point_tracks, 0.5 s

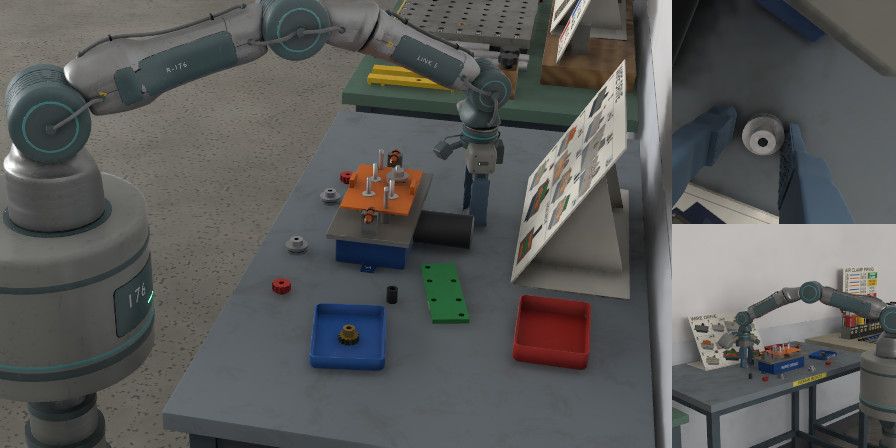R 252 -31 2076, -3 85 52, -4 -53 85, 48. Base. Camera 941, 2 -89 -46
0: (476.9, 149.0, 2.013)
1: (473.4, 215.8, 2.047)
2: (468.1, 197.1, 2.105)
base: (0.000, 0.000, 0.000)

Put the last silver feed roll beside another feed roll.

0: (465.8, 111.4, 1.972)
1: (461.9, 180.2, 2.007)
2: (458.5, 162.2, 2.064)
